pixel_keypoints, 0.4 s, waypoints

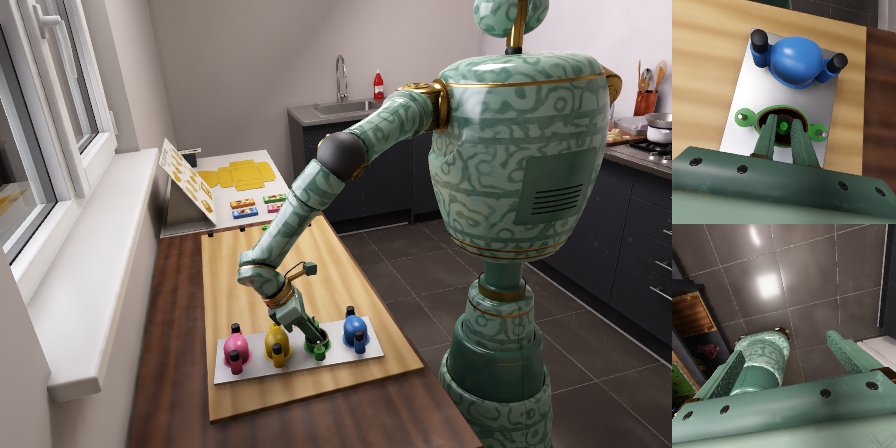R 605 -156 1716, 6 91 40, 96 -16 22, 110. L -46 244 1053, 55 73 41, 18 38 -91, 20. Base. Camera 695, -6 -91 -40

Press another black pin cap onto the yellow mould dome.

R668386500 L446607499479671496477652502 B500500500
